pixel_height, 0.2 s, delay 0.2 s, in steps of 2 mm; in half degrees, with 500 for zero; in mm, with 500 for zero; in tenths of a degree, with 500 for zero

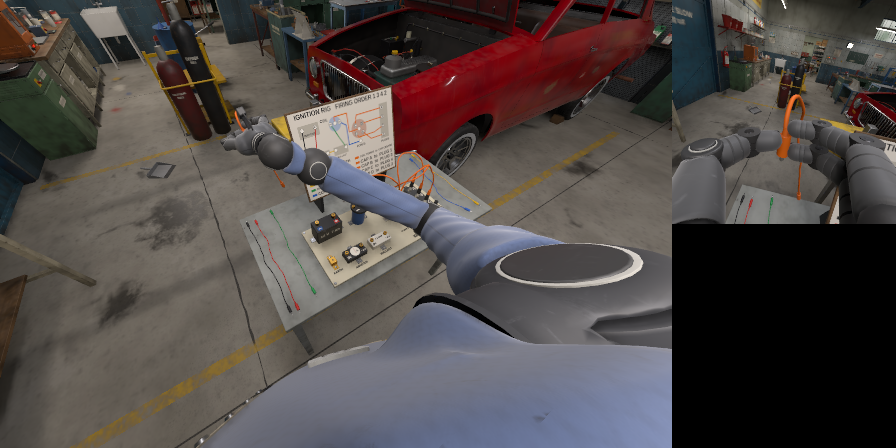R -284 364 640, -57 25 78, 79 -12 61, 5, tips 0 -14 157, 15 13 159, -15 15 160. Base. Camera 1722, 0 79 61, 100 0 0

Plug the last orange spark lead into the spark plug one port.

R234153671511459516495t500513492i500488494m500486493 B500500500
